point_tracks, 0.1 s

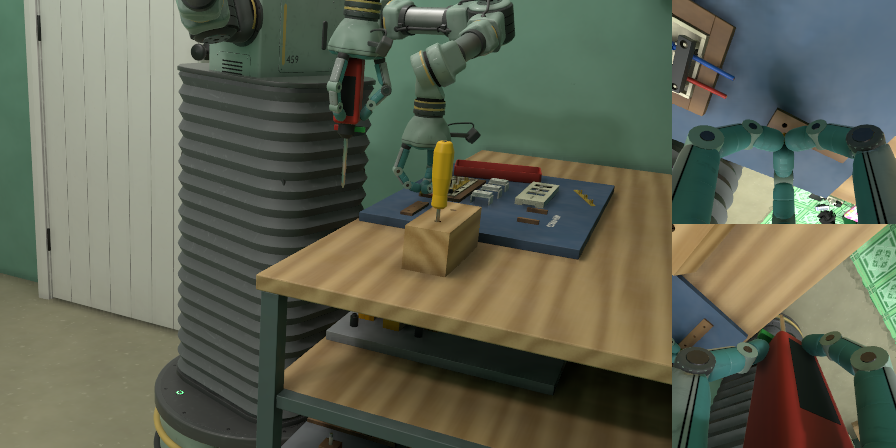R 23 -187 1266, -12 95 27, -99 -14 5, 37, tips 0 -23 144, 25 12 146, -27 11 146. L 167 -63 1485, -6 96 28, 57 26 -78, 3, tips 0 10 133, 8 -5 133, -8 -5 133. Base. Camera 1180, 6 -96 -27
0: (357.9, 36.6, 1.233)
1: (365.6, 112.7, 1.264)
2: (331.7, 108.2, 1.267)
3: (0.000, -0.023, 0.144)
4: (0.025, 0.012, 0.146)
5: (-0.027, 0.011, 0.146)
10: (426.4, 129.8, 1.452)
11: (424.6, 192.3, 1.476)
12: (416.9, 189.6, 1.494)
13: (0.000, 0.010, 0.133)
14: (0.008, -0.005, 0.133)
15: (-0.008, -0.005, 0.133)
base: (0.000, 0.000, 0.000)

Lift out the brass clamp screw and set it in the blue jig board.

0: (358.4, 35.8, 1.233)
1: (361.6, 111.3, 1.265)
2: (336.5, 108.0, 1.267)
3: (0.000, 0.002, 0.131)
4: (-0.011, -0.005, 0.122)
5: (0.012, -0.007, 0.121)
10: (426.3, 131.4, 1.453)
11: (424.1, 193.6, 1.478)
12: (417.4, 191.3, 1.493)
13: (0.000, 0.002, 0.127)
14: (-0.003, 0.002, 0.124)
15: (0.002, 0.002, 0.124)
